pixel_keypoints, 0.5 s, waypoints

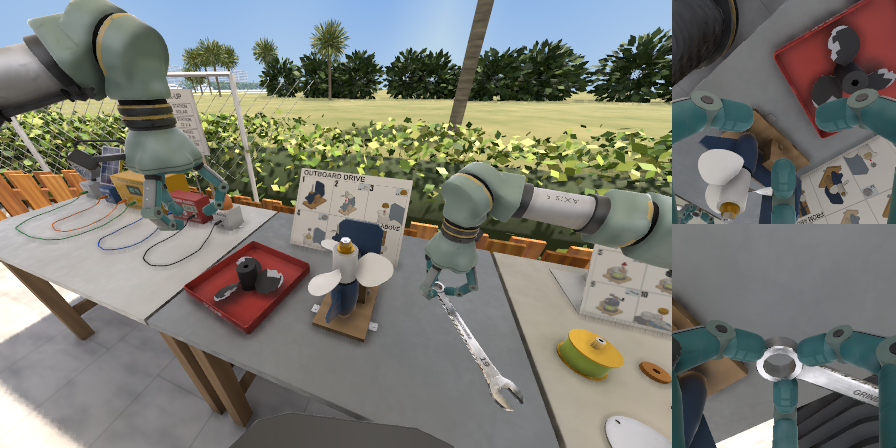R 227 147 498, 0 85 53, 9 52 -85, 25, tips 0 -22 132, 14 10 132, -19 12 133. L -258 -9 394, 0 86 52, -87 -25 42, 46, tips 0 31 132, 26 -15 133, -27 -16 132. Base. Camera 534, 0 -85 -52

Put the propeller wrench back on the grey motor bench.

R602570577584621546596632587t500518488i476491480m527483475 L326386500344484498364497503t500500500i500500500m500500500 B500500500
